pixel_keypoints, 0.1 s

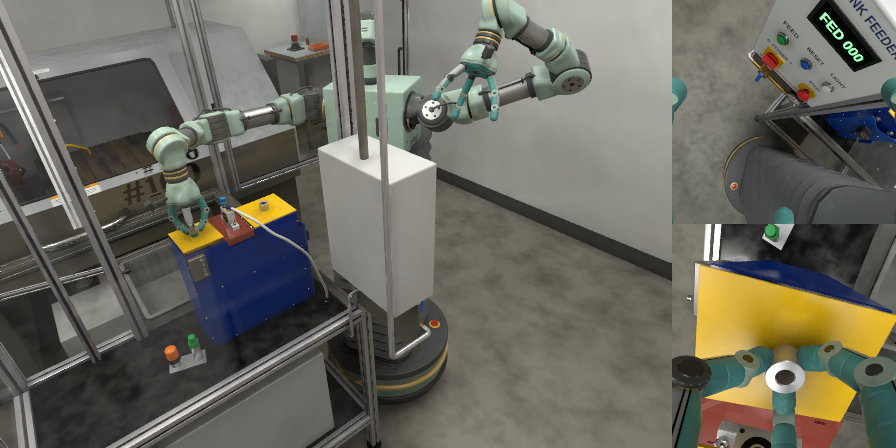R -384 16 1231, 13 87 47, -32 -42 85, 20, tips 0 -17 145, 16 10 145, -16 9 145. L 307 -282 1109, -33 94 11, -85 -25 -45, 142, tips 0 82 147, 71 -41 147, -71 -41 147. Base. Camera 1001, -9 -84 -53

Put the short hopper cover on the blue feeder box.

R346449499358513505357505499t500527483i467480473m533481474 L642255500599307500647344500 B500500500
